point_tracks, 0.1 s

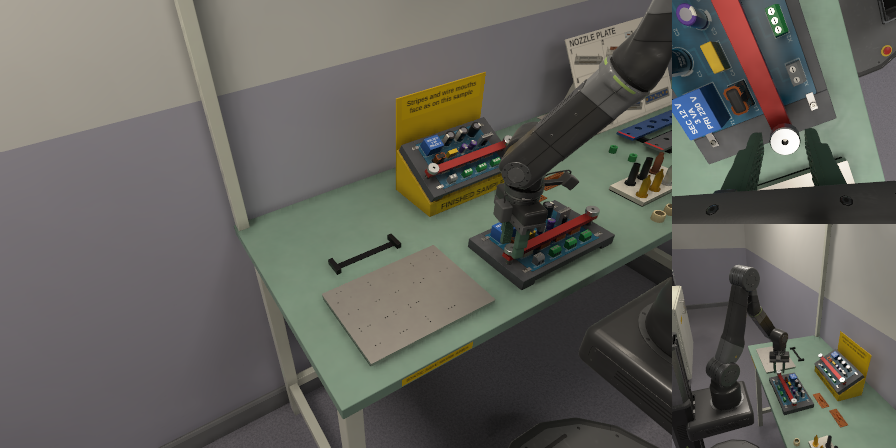R 362 43 928, 8 79 61, 19 59 -79, 38. Base. Camera 693, -8 -79 -61
0: (520.7, 195.8, 0.856)
1: (504.1, 235.5, 0.951)
2: (518.1, 253.0, 0.906)
base: (0.000, 0.000, 0.000)

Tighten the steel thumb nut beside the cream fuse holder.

0: (524.1, 182.0, 0.837)
1: (500.9, 218.5, 0.948)
2: (528.0, 247.2, 0.872)
